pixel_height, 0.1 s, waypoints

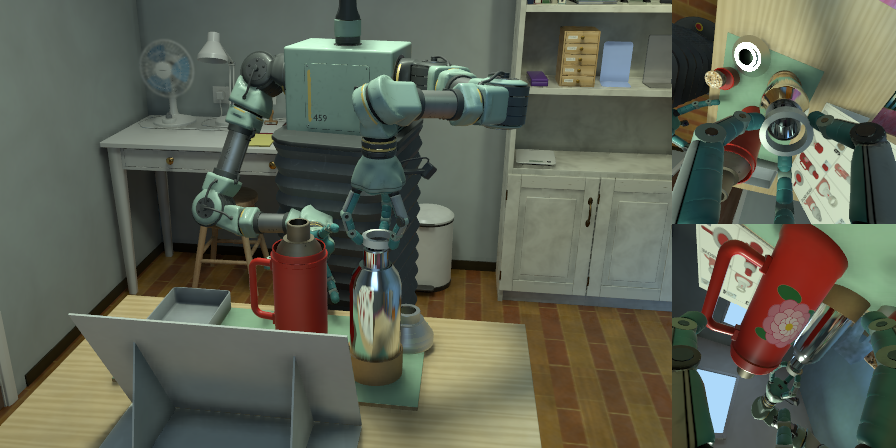R -56 637 1391, 2 0 -100, 100 1 2, 142, tips 0 -94 139, 81 47 139, -81 47 139. L 69 489 1193, 0 100 0, 64 1 -76, 54, tips 0 39 146, 29 -16 146, -29 -15 146. Base. Camera 778, 0 36 93, 100 1 0

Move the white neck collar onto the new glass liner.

R312264141500500500500t500500499i500501500m500501500 L376234288500499500486t500489497i482507494m518507494 B500500500
